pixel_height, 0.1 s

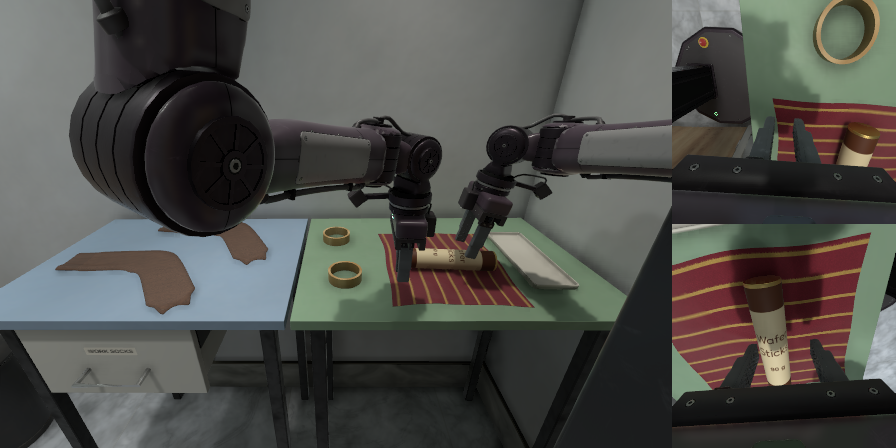R 272 306 558, -21 98 2, -9 0 -100, 62. L 119 310 465, 0 100 0, 9 0 100, 22. Base. Camera 379, 0 42 91, 100 1 0

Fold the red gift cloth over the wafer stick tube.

R485250075499500492460 L402269069 B500500500
